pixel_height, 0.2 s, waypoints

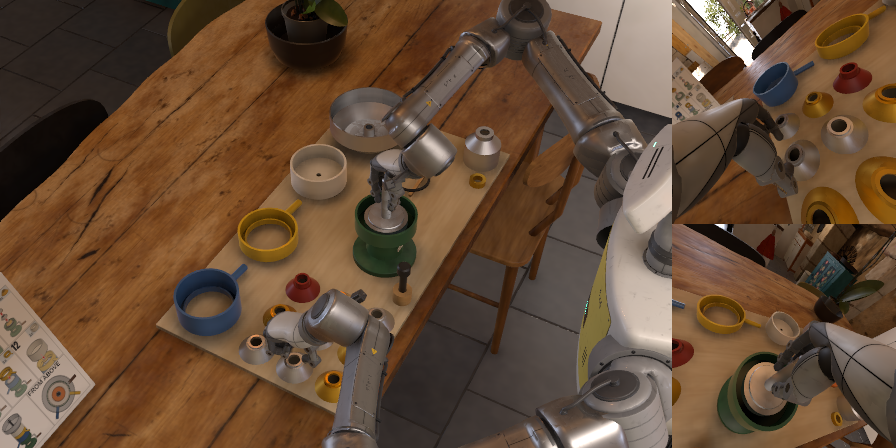R 89 1216 1228, -1 100 1, -51 -1 86, 17, tips 15 32 134, 27 64 136, 6 66 136, -11 46 60. L -96 1334 929, 0 100 0, 87 0 -49, 24, tips 15 -22 122, 17 -79 124, 7 -47 80, -11 -43 71. Base. Camera 1396, -1 72 69, 100 1 0

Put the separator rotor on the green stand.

R385198180500500500524t499488500i499515500m501514500r500497508 L293353063500500500499t500500501i500500500m500500501r500500500 B499500500
